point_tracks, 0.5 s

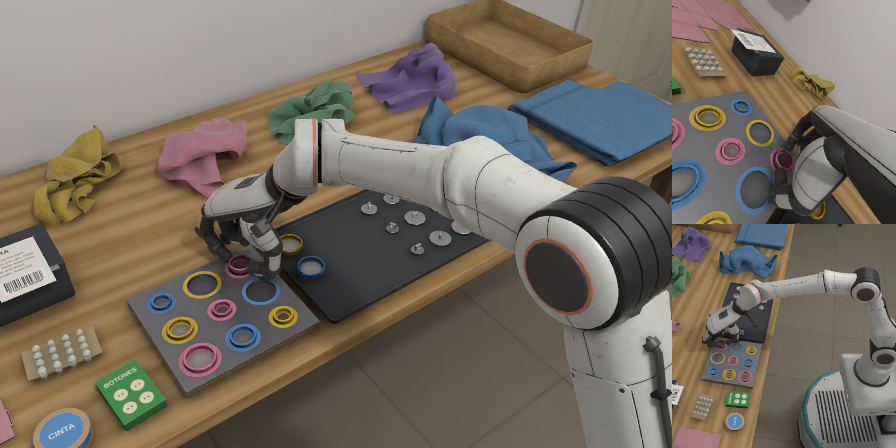R -151 69 1040, -2 76 65, -85 -35 39, 20, tips 24 38 155, 24 95 156, 9 64 89, -14 60 79, -31 59 72. Camera 1529, 2 -76 -65
0: (235.1, 207.7, 0.962)
1: (251.1, 270.5, 1.032)
2: (231.3, 261.1, 1.048)
3: (0.024, 0.038, 0.155)
4: (0.024, 0.095, 0.156)
5: (0.009, 0.064, 0.089)
6: (-0.014, 0.060, 0.079)
7: (-0.031, 0.059, 0.072)

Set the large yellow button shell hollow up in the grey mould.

0: (243.9, 187.4, 0.953)
1: (262.5, 252.7, 1.022)
2: (236.6, 242.5, 1.039)
3: (0.023, 0.031, 0.156)
4: (0.023, 0.102, 0.157)
5: (0.009, 0.063, 0.099)
6: (-0.014, 0.056, 0.087)
7: (-0.030, 0.056, 0.081)
